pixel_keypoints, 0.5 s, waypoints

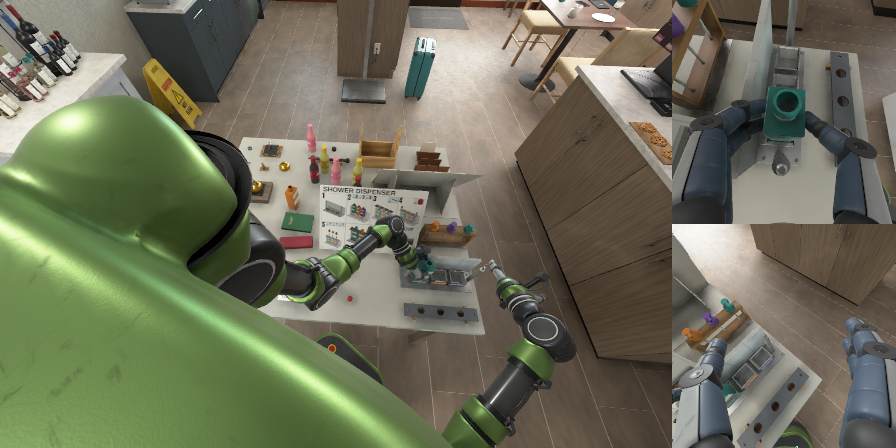R 521 166 718, 57 -10 81, 66 65 -38, 126, tips 0 -75 146, 12 74 147, -12 74 147. L 332 159 925, 70 40 59, -6 86 -51, 33, tips 0 26 144, 12 -24 145, -12 -24 145. Base. Camera 1009, 0 -52 -86

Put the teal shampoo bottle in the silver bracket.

R677603503654556502701611502 L570546500587569505586555496t500475489i500519494m500519494 B500500500
